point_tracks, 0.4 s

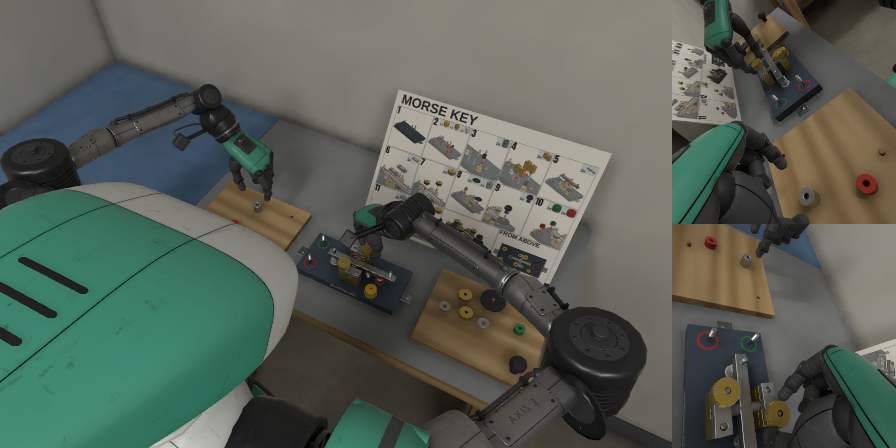R 65 49 974, 2 66 75, -42 -68 60, 16, tips 15 25 124, 16 69 125, 7 45 70, -10 42 62, -22 41 56. L -181 -73 1067, -1 64 76, -88 -37 30, 32, tips 15 -15 124, 15 -80 126, 6 -44 74, -10 -40 66, -21 -39 59. Base. Camera 849, 1 -64 -77
0: (368.8, 206.7, 0.883)
1: (371.1, 253.6, 0.963)
2: (362.9, 240.8, 0.985)
3: (0.015, 0.025, 0.124)
4: (0.016, 0.069, 0.125)
5: (0.007, 0.045, 0.070)
6: (-0.010, 0.042, 0.062)
7: (-0.022, 0.041, 0.056)
10: (246.2, 148.7, 0.975)
11: (243.7, 185.9, 1.075)
12: (263.2, 194.0, 1.059)
13: (0.015, -0.015, 0.124)
14: (0.015, -0.080, 0.126)
15: (0.006, -0.044, 0.074)
16: (-0.010, -0.040, 0.066)
17: (-0.021, -0.039, 0.059)
base: (0.000, 0.000, 0.000)

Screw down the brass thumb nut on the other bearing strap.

0: (368.9, 206.7, 0.884)
1: (369.8, 251.3, 0.967)
2: (364.3, 242.8, 0.981)
3: (0.000, 0.034, 0.124)
4: (0.030, 0.061, 0.125)
7: (-0.021, 0.041, 0.055)
10: (246.3, 148.7, 0.975)
11: (243.7, 185.9, 1.075)
12: (263.3, 194.1, 1.059)
13: (0.015, -0.014, 0.124)
base: (0.000, 0.000, -0.001)
